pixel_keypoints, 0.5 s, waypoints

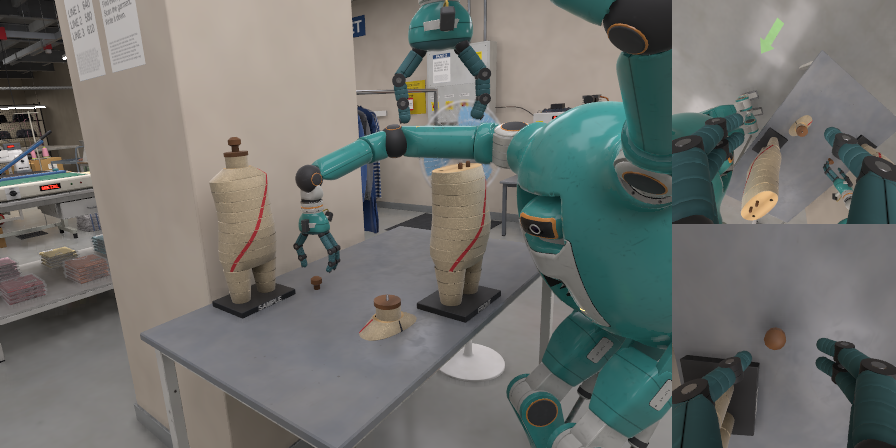R -50 108 1222, 8 97 24, 85 6 -52, 71, tips 0 -45 145, 12 43 147, -12 43 146. L 158 -170 675, 7 97 25, -99 3 16, 89, tips 0 54 146, 12 -52 147, -12 -53 147. Base. Camera 1195, -7 -97 -24

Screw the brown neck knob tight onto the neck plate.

R475502512463562512494567512t500500500i500500500m500500500 L602202499568334499638326500t500501500i500500500m500500500 B500500500
